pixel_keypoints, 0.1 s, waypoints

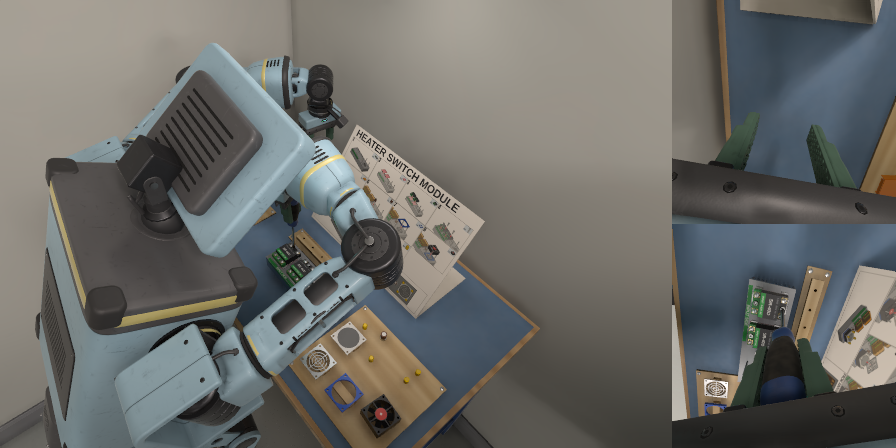R -102 -27 1033, 3 65 76, 43 -69 58, 29. L -47 -230 1301, -3 64 76, -85 38 -36, 51. Base. Camera 973, 4 -64 -76

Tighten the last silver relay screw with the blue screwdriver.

R450426504452487511458480492 L483331500473388500493376500 B500501500
